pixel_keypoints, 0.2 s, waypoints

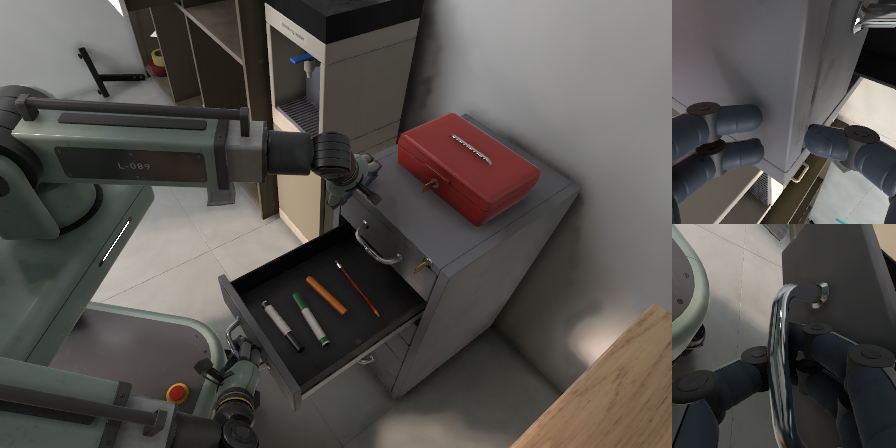R -188 243 826, -16 -31 94, 67 -73 -13, 0, tips 0 0 141, 12 1 144, -12 -4 141. L 43 -78 899, 21 12 97, -69 72 6, 23, tips 0 21 129, 12 -20 131, -12 -19 131. Camera 810, 5 -67 -74

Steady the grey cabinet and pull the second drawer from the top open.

R400743496401687496407676496t500496500i500504499m500510502 L500422460503456466520430465t500502500i500496502m500498500
